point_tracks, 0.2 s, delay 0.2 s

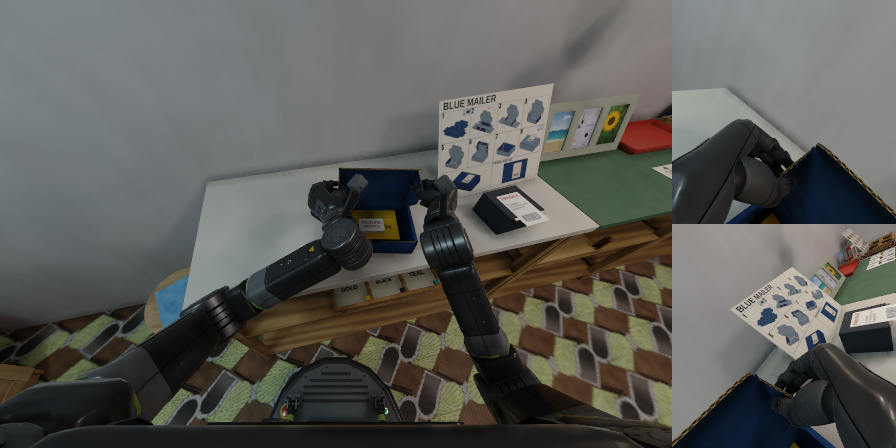R 207 -92 564, -38 -40 83, 90 -37 23, 1, tips 16 40 124, 22 57 126, 5 56 126, -12 53 122, -27 50 109. L 5 -92 569, 39 -39 84, 89 38 -24, 2, tips 16 -38 124, 21 -56 126, 3 -53 126, -13 -48 121, -27 -49 109. Base. Head 0 48. Camera 1358, 0 -63 -78
0: (456.8, 201.9, 0.463)
1: (413.8, 187.8, 0.561)
2: (420.6, 185.0, 0.566)
3: (0.016, 0.040, 0.124)
4: (0.022, 0.057, 0.126)
5: (0.005, 0.056, 0.126)
6: (-0.012, 0.053, 0.122)
7: (-0.027, 0.050, 0.109)
10: (315.2, 201.2, 0.469)
11: (340.9, 188.1, 0.567)
12: (333.1, 185.2, 0.572)
13: (0.016, -0.038, 0.124)
14: (0.021, -0.056, 0.126)
15: (0.003, -0.053, 0.126)
16: (-0.013, -0.048, 0.121)
17: (-0.027, -0.049, 0.109)
base: (0.000, 0.000, 0.000)
head: (-0.002, 0.836)

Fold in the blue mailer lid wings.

0: (455.6, 201.2, 0.456)
1: (408.7, 191.2, 0.553)
2: (416.4, 188.1, 0.561)
3: (0.016, 0.036, 0.124)
4: (0.022, 0.060, 0.126)
5: (0.005, 0.059, 0.126)
6: (-0.012, 0.057, 0.122)
7: (-0.028, 0.055, 0.109)
10: (315.2, 199.6, 0.463)
11: (345.4, 190.8, 0.558)
12: (336.4, 187.4, 0.567)
13: (0.016, -0.034, 0.123)
14: (0.020, -0.060, 0.126)
15: (0.003, -0.058, 0.126)
16: (-0.013, -0.053, 0.121)
17: (-0.027, -0.054, 0.109)
head: (-0.001, 0.837)
